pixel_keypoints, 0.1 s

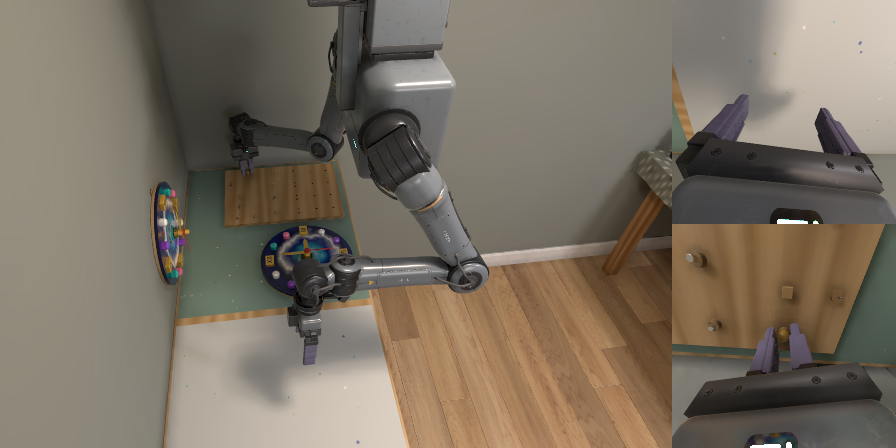R -339 -204 1872, -2 70 71, -92 27 -30, 20. L -75 292 1203, -9 83 56, 23 56 -80, 94. Base. Camera 1233, 3 -70 -71

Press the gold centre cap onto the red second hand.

R407381500413418498409420502
